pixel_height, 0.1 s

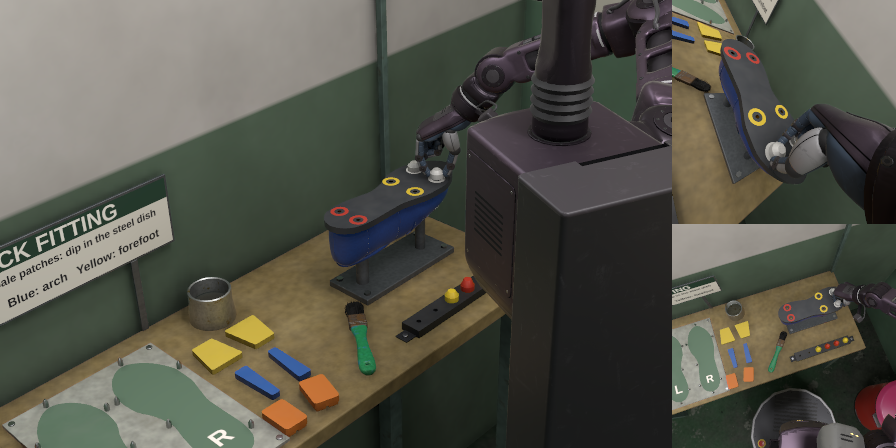R 128 796 1522, 1 100 1, -97 1 23, 9, tips 11 24 104, 14 54 105, 5 38 53, -9 36 47, -18 35 43. Base. Camera 959, -2 50 86, 100 5 0

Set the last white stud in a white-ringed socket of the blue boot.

R436170162499532501491t502512497i501488496r500499500l500500500 B500500500
